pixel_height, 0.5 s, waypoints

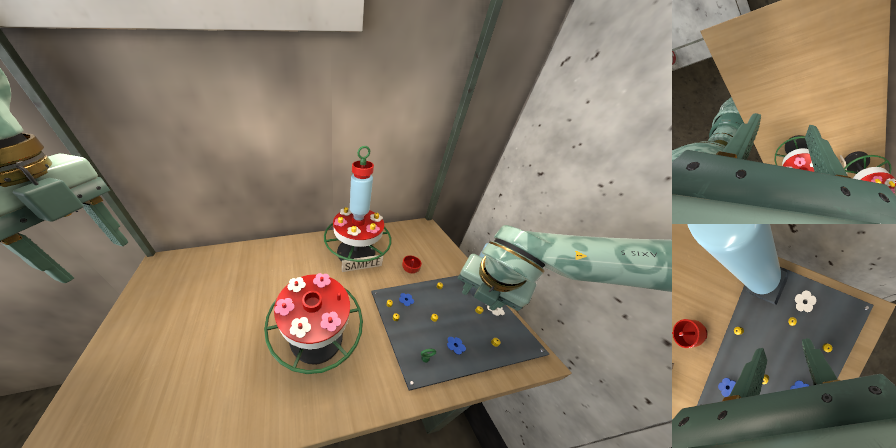R 330 446 302, 22 94 26, 74 1 -68, 48. L -339 223 219, 0 100 1, 31 -1 95, 60. Base. Head 0 38. Camera 539, 0 61 79, 100 0 0

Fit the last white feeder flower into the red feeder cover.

R502299052503485495500 L089253317 B500500500 E499500
